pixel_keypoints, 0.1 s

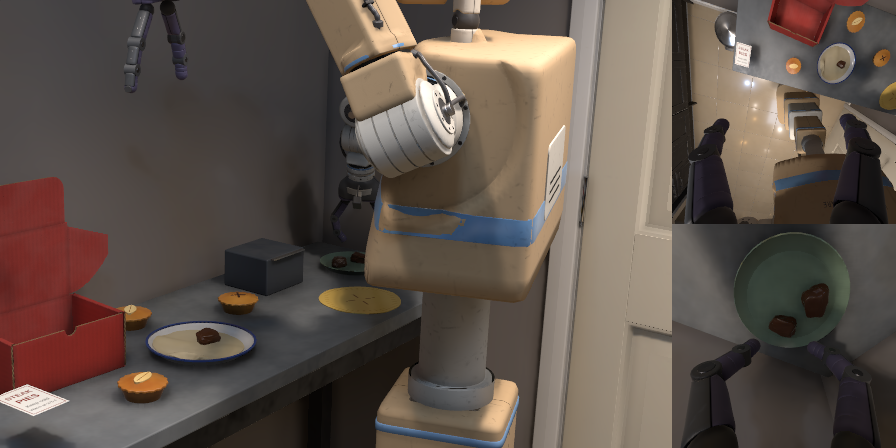R 51 28 2321, 0 87 49, -99 -7 13, 55, tips 0 -36 146, 0 36 146. L -239 -199 1446, -4 96 26, 30 -24 92, 126, tips 0 75 146, 0 -74 147. Base. Camera 681, 3 -97 -26

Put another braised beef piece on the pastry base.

R523454502539529502507526502t500500500i500499500 L322145500 B500500500
